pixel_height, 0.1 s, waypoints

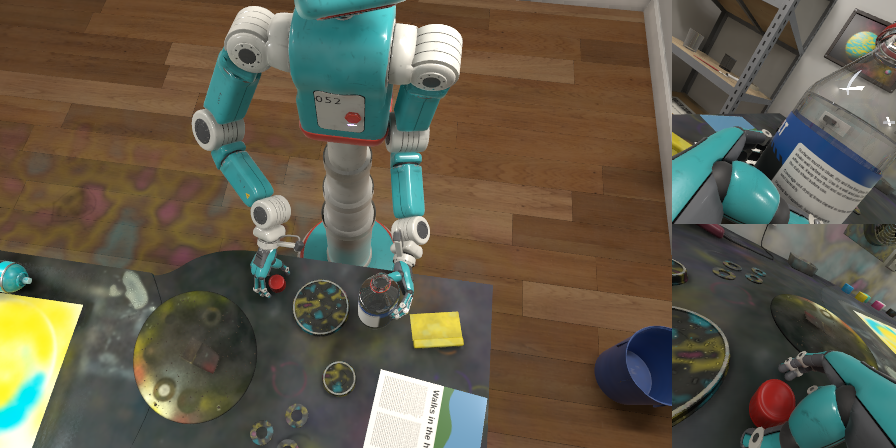R -155 1003 309, 31 90 -29, -66 -1 -75, 51, tips 10 0 82, 15 61 83, 4 62 83, -7 26 44, -14 26 39. L 60 923 245, -78 0 -62, -62 5 78, 60, tips 11 10 80, 14 -60 83, 3 -60 83, -8 -60 81, -18 -57 72. Camera 1022, -3 91 40, 100 3 0

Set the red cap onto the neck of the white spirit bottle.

R275282019500500500499t500502500i500498500m500498500r500500500l499499501 L382301100500500500484t499464500i500525496m501517497r500508500l500504501
